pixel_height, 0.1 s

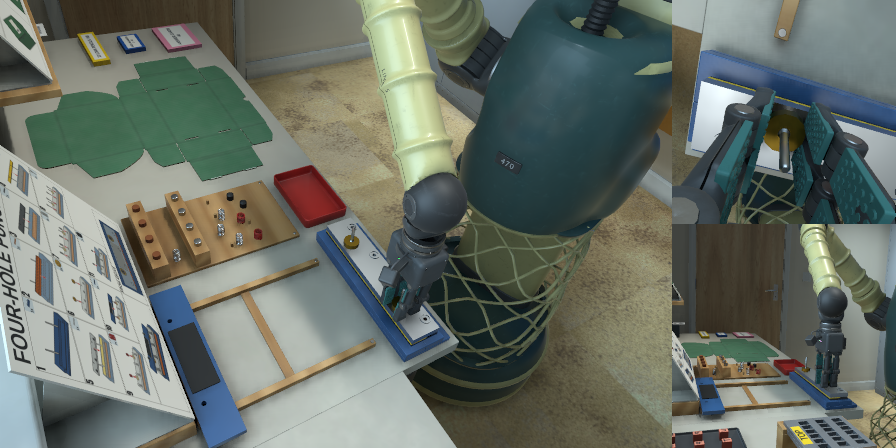R 185 688 520, 0 100 1, -51 -1 86, 26. Base. Camera 756, 8 70 71, 99 -11 0

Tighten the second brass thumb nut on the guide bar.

R400299068500504501491 B500500500
